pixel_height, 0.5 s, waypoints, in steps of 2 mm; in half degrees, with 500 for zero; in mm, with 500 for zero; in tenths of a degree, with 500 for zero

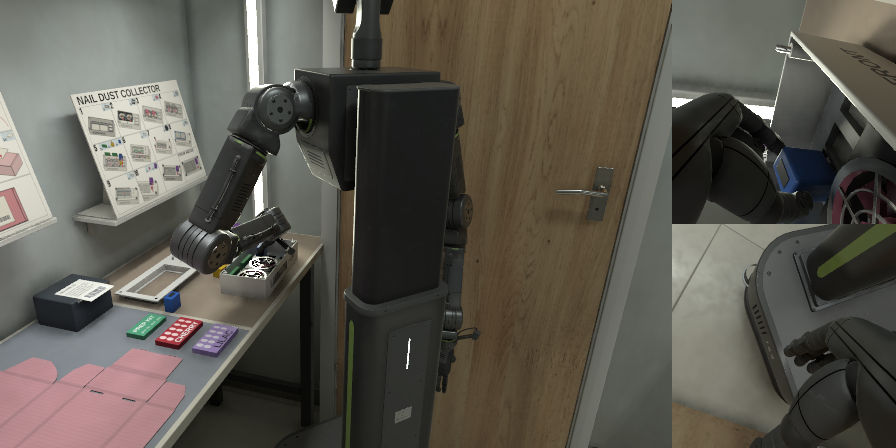R 344 927 1196, 29 82 49, -43 57 -70, 81, tips 13 -10 103, 18 89 104, 3 90 105, -11 90 102, -24 88 86. L -203 592 1333, -52 79 32, -30 18 -94, 19, tips 12 -18 104, 12 -61 105, 5 -38 52, -9 -36 47, -19 -36 43. Base. Camera 1400, 1 36 93, 100 -2 0

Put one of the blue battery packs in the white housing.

R447373237500500500500t500500500 L260247400483500489485t502482495i503518495m500500500r500501500l500500500 B500500500
